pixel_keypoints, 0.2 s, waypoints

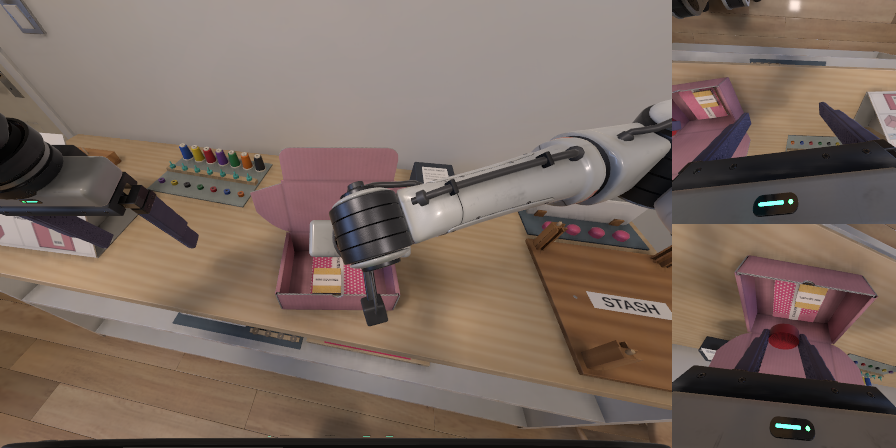R 32 42 475, 1 15 99, -100 0 1, 54. L -300 23 387, 0 44 90, -100 0 0, 128. Base. Head 0 49. Camera 539, 0 -66 -75

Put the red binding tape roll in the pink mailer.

R519519628530526598499527597 L238460500 B500500500 E499500
